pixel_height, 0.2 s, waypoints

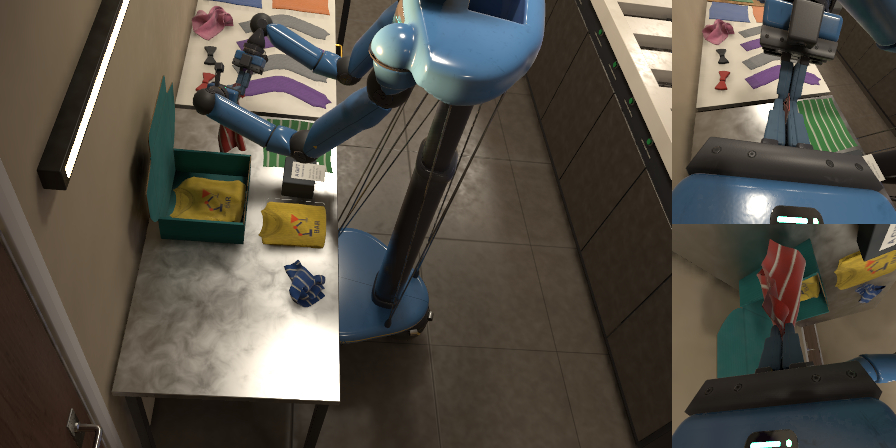R -135 1381 1592, -24 69 -68, 94 0 -34, 6. L -149 1357 1567, 30 47 83, 94 0 -34, 7. Base. Camera 1653, 10 79 61, 99 -13 0

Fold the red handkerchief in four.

R239090273500500500497 L234089295500500501497 B500500500
